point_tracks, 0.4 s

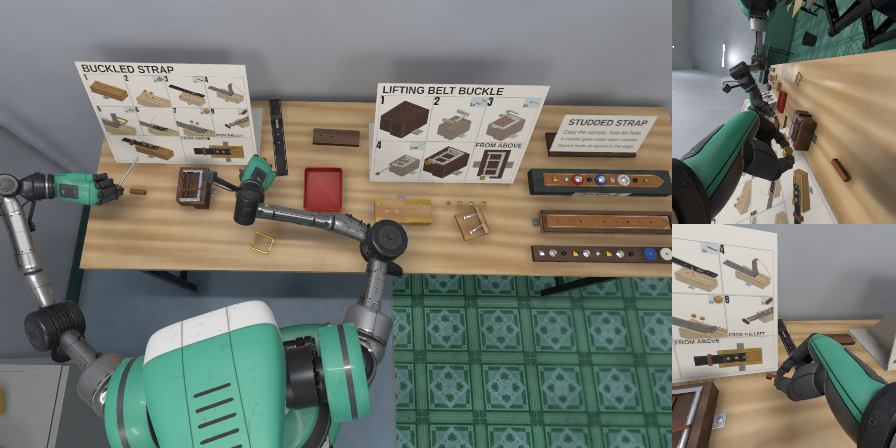R -240 -141 1133, -40 -4 92, 49 -85 18, 0, tips 15 38 124, 16 53 126, 6 44 66, -10 41 59, -21 40 54. L -568 -92 1083, 35 -27 90, -92 -30 26, 3, tips 15 -34 124, 16 -60 124, 6 -45 62, -10 -43 56, -22 -42 51. Base. Camera 1149, 1 -28 -96
0: (256.4, 166.9, 1.023)
1: (244.2, 173.7, 1.131)
2: (248.1, 167.5, 1.134)
3: (0.015, 0.038, 0.124)
4: (0.016, 0.053, 0.126)
5: (0.006, 0.044, 0.066)
6: (-0.010, 0.041, 0.059)
7: (-0.021, 0.040, 0.054)
10: (72.3, 197.5, 0.975)
11: (111.1, 186.3, 1.086)
12: (118.0, 188.7, 1.080)
13: (0.015, -0.034, 0.124)
14: (0.016, -0.060, 0.124)
15: (0.006, -0.045, 0.062)
16: (-0.010, -0.043, 0.056)
17: (-0.022, -0.042, 0.051)
base: (0.000, 0.000, 0.000)

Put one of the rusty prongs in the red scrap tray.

0: (292.7, 170.5, 1.022)
1: (281.2, 172.8, 1.134)
2: (286.6, 167.8, 1.137)
3: (0.016, 0.044, 0.122)
4: (0.017, 0.047, 0.124)
6: (-0.010, 0.041, 0.060)
10: (72.2, 197.5, 0.975)
11: (111.5, 186.3, 1.085)
12: (117.6, 188.5, 1.080)
13: (0.017, -0.048, 0.119)
14: (0.018, -0.047, 0.119)
15: (0.006, -0.045, 0.063)
16: (-0.010, -0.043, 0.055)
17: (-0.021, -0.042, 0.051)
